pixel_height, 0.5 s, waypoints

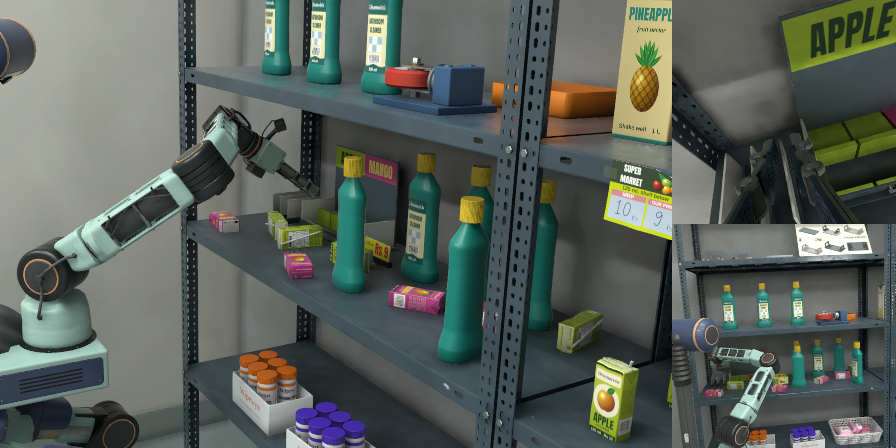R -54 444 2037, 70 58 41, 51 -1 -86, 17. Base. Camera 532, 1 25 97, 100 -3 0

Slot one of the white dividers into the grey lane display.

R309201049501497499500
